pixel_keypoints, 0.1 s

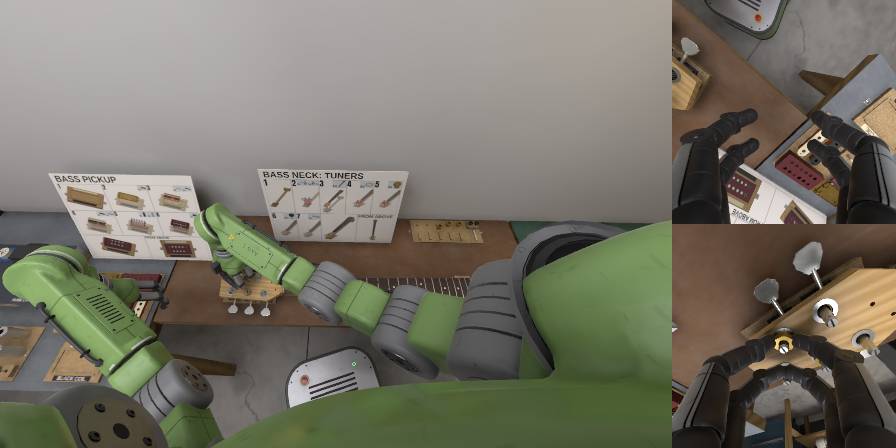R -302 170 745, -11 68 73, 85 44 -29, 14, tips 18 -15 146, 18 15 147, -18 6 143, -18 -6 143. L -492 221 628, 0 54 84, -78 53 -34, 55, tips 19 36 147, 18 -36 147, -18 -36 147, -18 35 147. Base. Head -16 57. Camera 782, 0 -54 -84

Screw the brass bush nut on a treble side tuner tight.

R394548498400574504401582505t500511496i500483493m500494497r500507497 L274605500297639502323612498i500500500m500500500r500500500 B500500500
